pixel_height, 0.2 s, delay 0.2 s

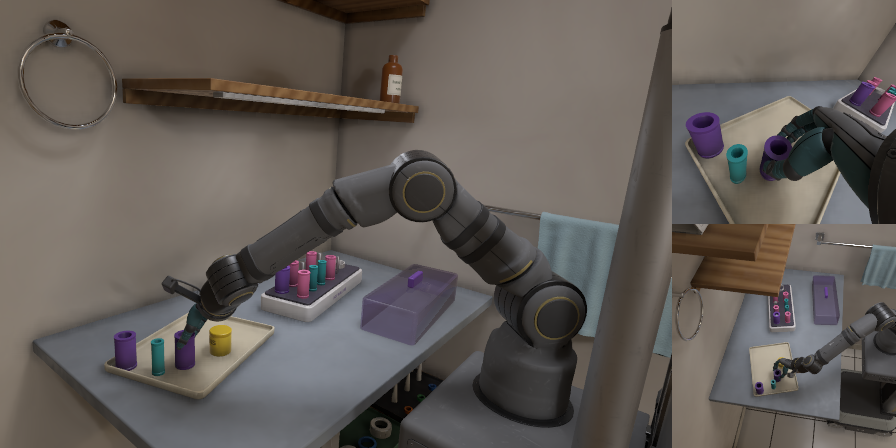R -249 404 742, -50 87 -1, -1 0 100, 32, tips 13 16 105, 18 61 106, 4 61 106. Base. Camera 466, 1 23 97, 100 -6 0

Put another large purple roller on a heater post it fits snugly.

R185338058500500500483t500510499i499494499m500497499 B500500500
